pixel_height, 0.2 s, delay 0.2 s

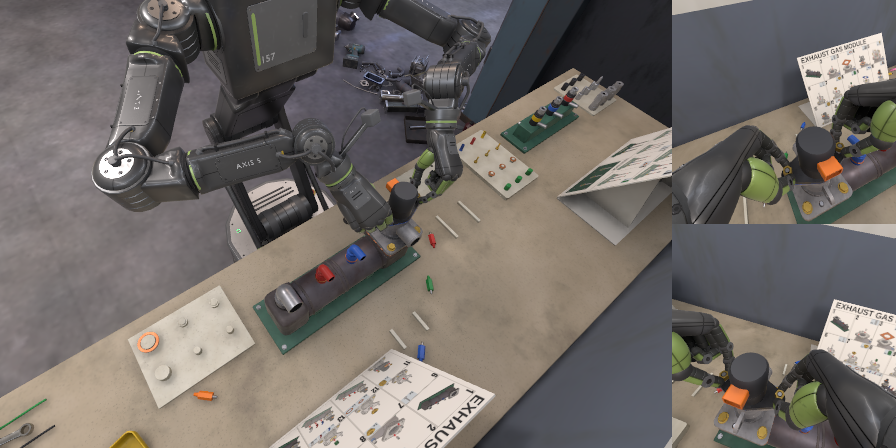R 127 607 397, 36 90 25, 55 1 -83, 2, tips 15 35 123, 16 60 126, 7 44 67, -9 41 59, -21 40 54. L 210 607 457, -36 90 -23, -55 0 84, 1, tips 16 -36 124, 16 -60 125, 6 -43 68, -9 -40 60, -21 -40 54. Base. Camera 821, 5 85 53, 100 -6 0

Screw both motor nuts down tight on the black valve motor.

R380215214499555499499t500500500i500498500m500500499r500501500l500500500 L418194212500555501499t500499500i500501500m500500500r500499499l500500500 B500500500
